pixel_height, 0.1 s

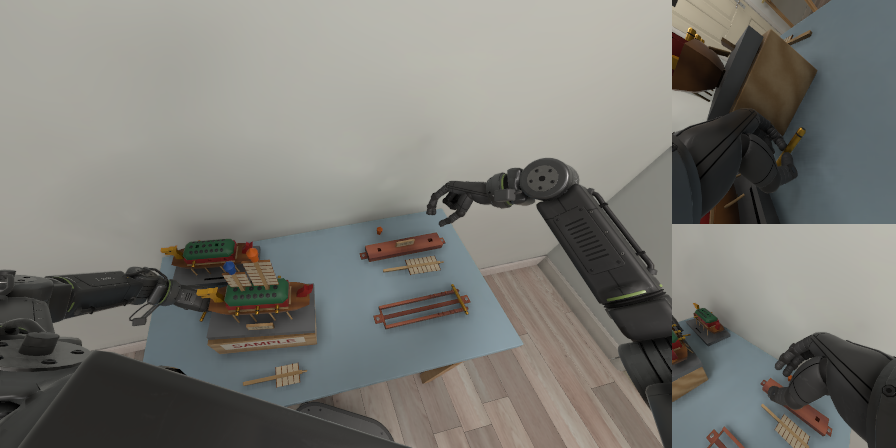R 222 463 381, -45 87 -22, -42 0 91, 22, tips 13 22 104, 20 57 106, 5 57 105, -8 33 56, -18 33 50. L -364 771 295, 4 97 24, -99 0 16, 0, tips 15 -30 91, 15 -47 92, 6 -36 57, -8 -34 51, -18 -34 46. Base. Head 15 52. Camera 789, 0 79 61, 100 0 0

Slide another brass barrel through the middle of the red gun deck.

R437215326500500500499t500500500i500501500r500500500l500500500 L207306020500499500500t501497499i501502498m500500499r500500500l500500500 B500500500
